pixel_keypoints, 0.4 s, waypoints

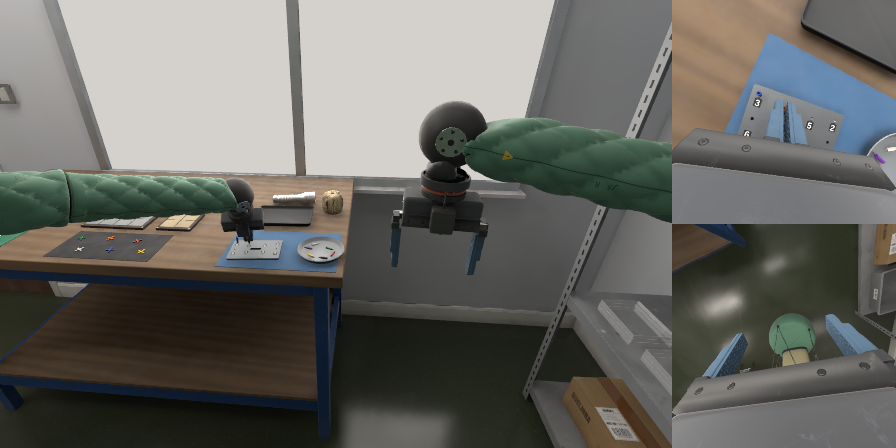R 159 63 560, 0 88 47, 98 9 -17, 110. L -264 39 1021, -7 53 85, 99 -6 12, 4. Camera 551, 0 -88 -47

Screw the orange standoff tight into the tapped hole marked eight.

R605455501555549501635561501 L393484506413519496409517505
